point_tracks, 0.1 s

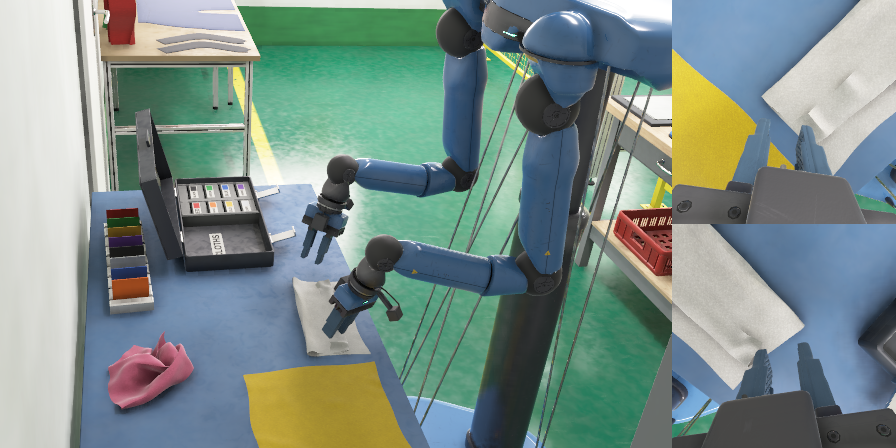R -57 76 1916, -33 90 28, -89 -39 24, 28. L -2 220 1680, -43 73 54, 66 -15 74, 28. Base. Camera 1102, 8 -86 -50
0: (327.6, 209.4, 1.882)
1: (320.2, 258.5, 1.910)
2: (302.8, 250.6, 1.921)
10: (359.6, 288.1, 1.615)
11: (341.6, 324.0, 1.697)
12: (326.7, 329.6, 1.662)
base: (0.000, 0.000, 0.000)

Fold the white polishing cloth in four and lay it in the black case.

0: (321.1, 211.5, 1.874)
1: (317.3, 260.2, 1.909)
2: (298.9, 253.6, 1.916)
10: (349.5, 287.0, 1.617)
11: (337.6, 325.2, 1.698)
12: (320.4, 329.7, 1.667)
